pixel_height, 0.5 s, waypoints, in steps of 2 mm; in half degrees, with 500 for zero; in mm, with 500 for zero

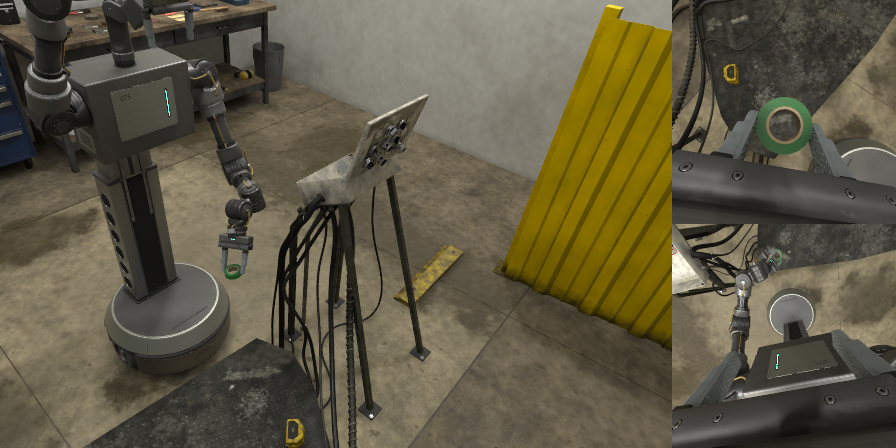R -421 424 1333, 0 100 0, -65 0 -76, 110. L -273 1160 1206, -4 82 -57, -96 13 26, 60. Camera 1670, 5 61 79, 100 -8 0

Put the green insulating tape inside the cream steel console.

R171038623500500500500 L257215322494531483490
